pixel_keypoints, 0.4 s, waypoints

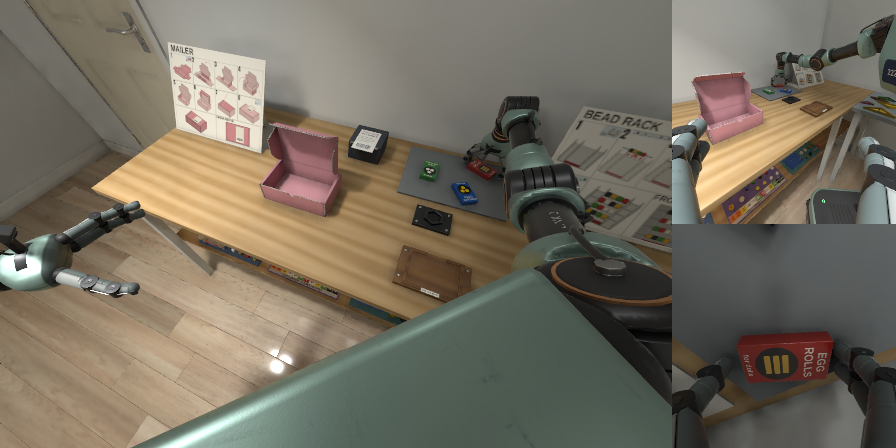R 518 -198 817, 19 41 89, -64 -63 43, 103, tips 0 -61 145, 12 58 147, -12 60 147. L -344 35 398, 89 -21 40, 41 75 -53, 126, tips 0 84 140, 12 -83 141, -12 -83 141. Base. Head -22 55. Camera 584, 0 -57 -82

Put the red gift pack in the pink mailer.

R659378503658426510633405496t500513500i500488500m500486500 L202557502i500500500m500499500 B500500500 E501500
